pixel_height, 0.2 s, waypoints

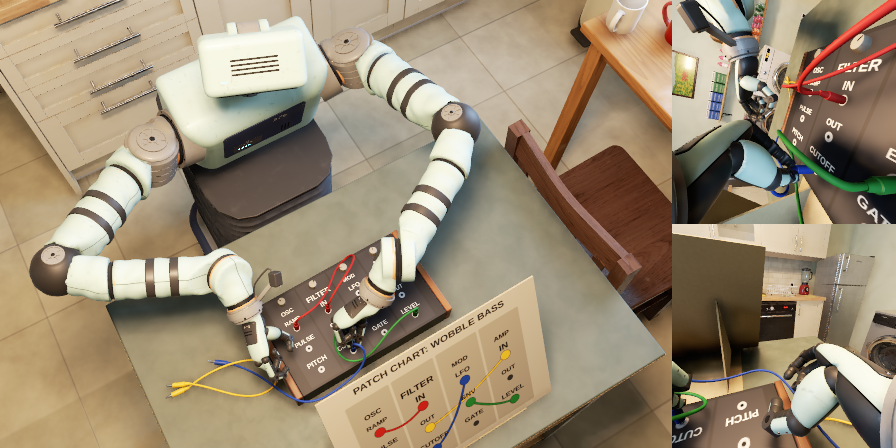R -108 1317 379, 67 73 -17, -17 -7 -98, 16, tips 14 19 90, 14 59 91, 6 36 62. L 4 1324 413, 9 90 -43, 93 8 36, 0, tips 10 -30 105, 14 -44 106, 5 -37 55. Base. Camera 1414, -2 89 45, 100 2 0

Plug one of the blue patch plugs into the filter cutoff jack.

R290360097500500500499t500500500i500499500m500500500 L351342089500500500500t503490497i501509497m500500500 B500500500
